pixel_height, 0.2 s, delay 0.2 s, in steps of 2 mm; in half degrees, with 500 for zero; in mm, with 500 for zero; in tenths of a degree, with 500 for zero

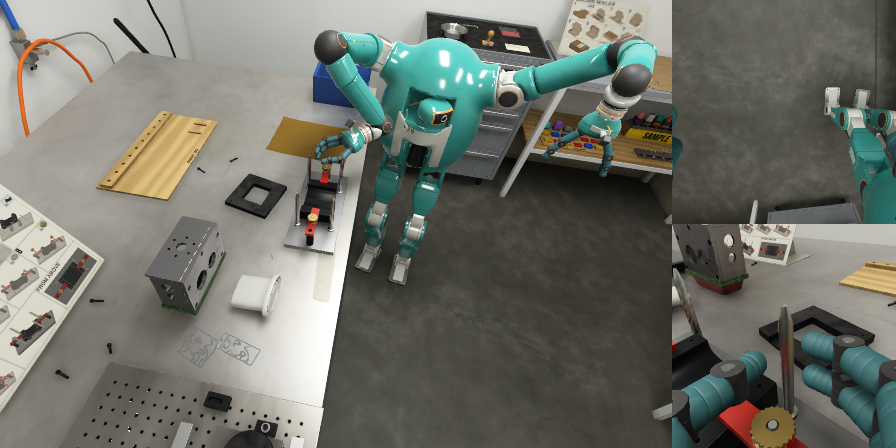R 15 770 965, -83 24 -50, -52 -1 86, 22, tips 0 -20 145, 12 19 147, -12 19 146. L 703 611 811, 0 100 -1, -93 1 36, 126, tips 0 75 145, 12 -74 147, -12 -74 147. Base. Camera 1804, 6 75 66, 100 -8 0

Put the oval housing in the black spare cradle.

R321154522500500500501t500500500i500500500m500499501 L574161596500500500500 B500500500
